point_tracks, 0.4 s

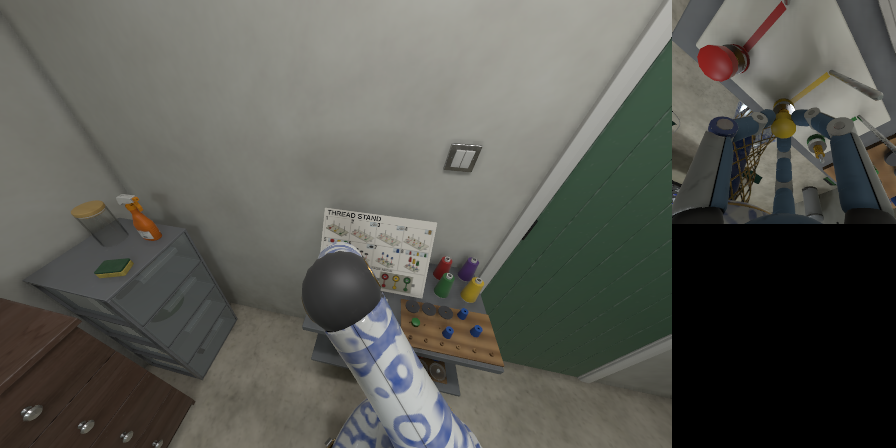R 47 305 760, 0 77 64, 99 -8 9, 22, tips 0 -20 146, 16 9 146, -16 9 146. Base. Camera 785, 0 -76 -65
0: (350.3, 292.9, 0.684)
1: (342.6, 313.7, 0.758)
2: (354.8, 312.3, 0.762)
3: (0.000, -0.020, 0.146)
4: (0.016, 0.009, 0.146)
5: (-0.016, 0.009, 0.146)
base: (0.000, 0.000, 0.000)

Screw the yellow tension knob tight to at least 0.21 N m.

0: (350.4, 292.7, 0.682)
1: (346.0, 310.5, 0.766)
2: (352.2, 315.5, 0.752)
3: (0.000, -0.004, 0.139)
4: (-0.002, 0.002, 0.136)
5: (0.001, -0.004, 0.135)
